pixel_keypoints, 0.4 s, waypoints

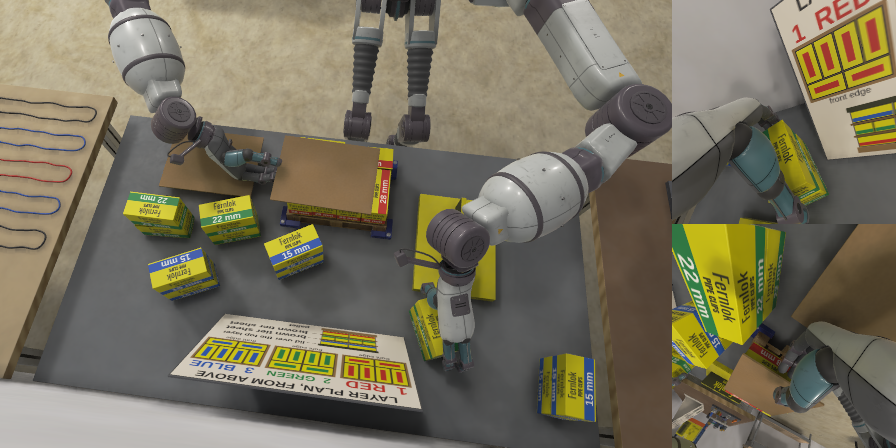R -147 -137 1057, 99 13 -8, 2 41 91, 26, tips 21 34 153, 29 81 154, 6 81 155. L 216 217 920, -2 38 93, -25 -90 36, 119, tips 22 22 147, 29 -139 148, 6 -139 149. Camera 1037, 1 -38 -93

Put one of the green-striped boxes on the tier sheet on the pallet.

R380396480428401486429417493t500500500i500500500m500500500 L615636500t500500500i500500499m500500500
